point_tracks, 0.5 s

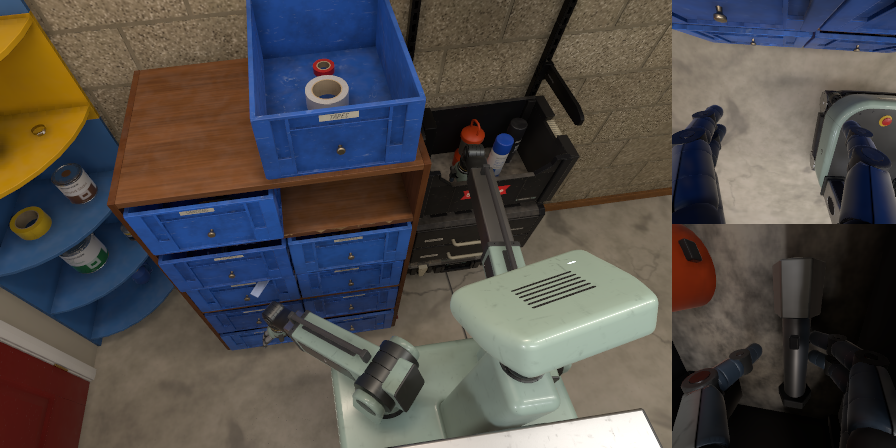R 463 -147 1657, -1 38 93, 17 91 -37, 51, tips 0 -33 145, 12 35 146, -12 35 146. L -179 409 1499, 4 55 84, 99 -13 4, 126, tips 0 75 145, 12 -74 147, -12 -74 147. Camera 2017, -4 -55 -84
0: (462.1, 170.5, 1.546)
1: (450.7, 177.6, 1.671)
2: (455.7, 193.6, 1.644)
3: (0.000, -0.033, 0.145)
4: (0.012, 0.035, 0.146)
5: (-0.012, 0.035, 0.146)
10: (279.6, 326.7, 1.399)
11: (305.0, 335.4, 1.502)
12: (264.0, 341.3, 1.496)
13: (0.000, 0.075, 0.145)
14: (0.012, -0.074, 0.147)
15: (-0.012, -0.074, 0.147)

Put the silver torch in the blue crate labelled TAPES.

0: (461.7, 171.4, 1.551)
1: (450.9, 180.4, 1.672)
2: (454.8, 192.9, 1.651)
3: (0.000, -0.028, 0.146)
4: (0.012, 0.027, 0.147)
5: (-0.012, 0.027, 0.147)
